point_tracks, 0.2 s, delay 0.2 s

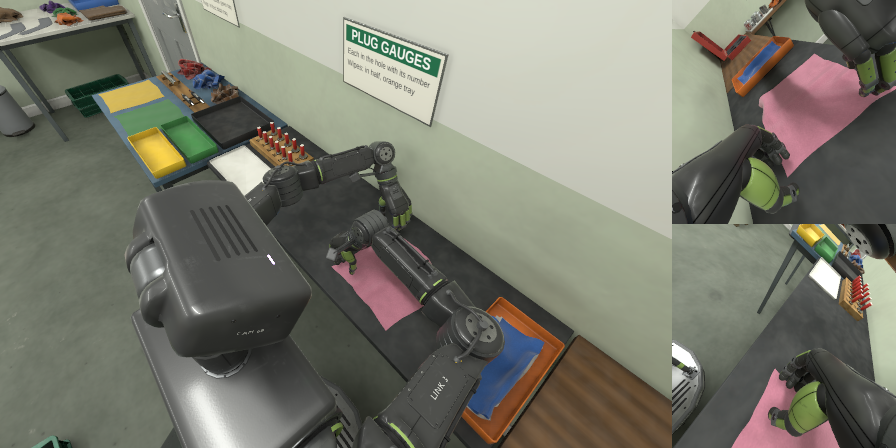R 27 118 898, 14 76 64, -62 -44 65, 38, tips 15 21 125, 21 77 126, 4 72 125, -12 73 122, -28 75 110. L 164 -6 1000, -3 60 80, -53 -69 50, 35, tips 15 -22 124, 21 -72 125, 4 -72 125, -13 -73 122, -28 -74 109. Base. Camera 794, -1 -66 -75
0: (339.3, 233.2, 0.822)
1: (351.4, 270.0, 0.879)
2: (338.2, 259.2, 0.917)
3: (0.015, 0.021, 0.125)
4: (0.021, 0.077, 0.126)
5: (0.004, 0.072, 0.125)
6: (-0.012, 0.073, 0.122)
7: (-0.028, 0.075, 0.110)
10: (393.7, 195.6, 0.904)
11: (381.7, 215.0, 1.014)
12: (392.4, 227.1, 0.986)
13: (0.015, -0.022, 0.124)
14: (0.021, -0.072, 0.125)
15: (0.004, -0.072, 0.125)
16: (-0.013, -0.073, 0.122)
17: (-0.028, -0.074, 0.109)
base: (0.000, 0.000, 0.000)

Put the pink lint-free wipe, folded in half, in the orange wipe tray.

0: (350.3, 239.1, 0.797)
1: (361.2, 277.0, 0.855)
2: (345.3, 262.6, 0.898)
3: (0.015, 0.016, 0.124)
4: (0.021, 0.078, 0.126)
5: (0.004, 0.079, 0.125)
6: (-0.012, 0.079, 0.122)
7: (-0.028, 0.081, 0.110)
10: (405.3, 204.5, 0.874)
11: (390.6, 223.3, 0.985)
12: (405.2, 238.4, 0.950)
13: (0.015, -0.015, 0.124)
14: (0.021, -0.078, 0.125)
15: (0.004, -0.079, 0.125)
16: (-0.013, -0.079, 0.122)
17: (-0.027, -0.081, 0.109)
